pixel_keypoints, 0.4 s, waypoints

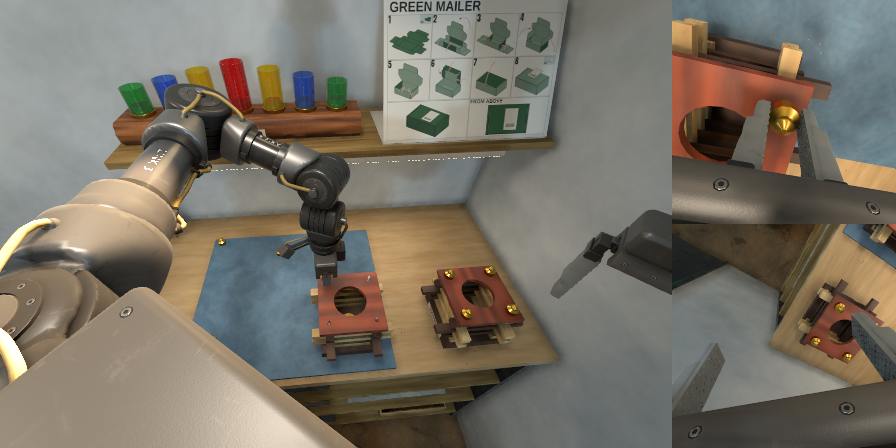R 319 106 306, 0 70 72, -73 -49 47, 110. L -25 129 684, 0 70 72, -9 -72 69, 25. Base. Head 32 46. Camera 762, 0 -70 -72

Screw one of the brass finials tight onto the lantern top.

R878540500 L488533510489570504490588513 B500500500
